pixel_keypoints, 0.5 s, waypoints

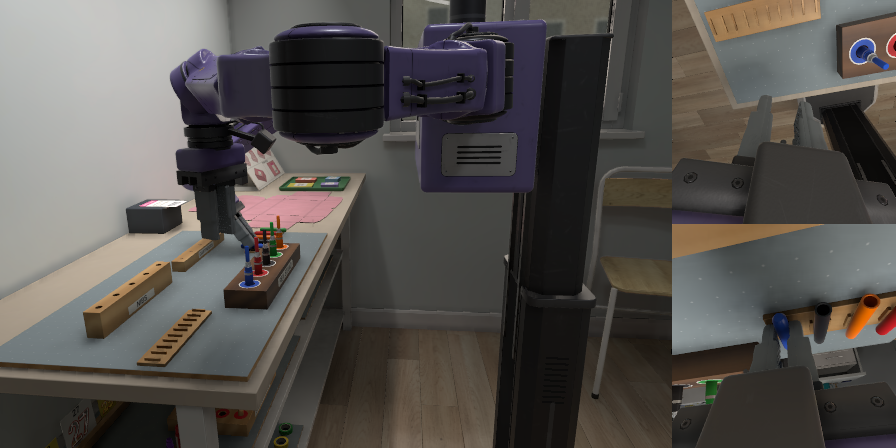R -206 42 1179, 59 80 13, 15 -27 95, 12. L -177 6 738, 3 96 27, 50 -24 83, 25. Base. Camera 1183, -3 -96 -26

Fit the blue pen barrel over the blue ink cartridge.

R388418466410489482412486473 B500500500
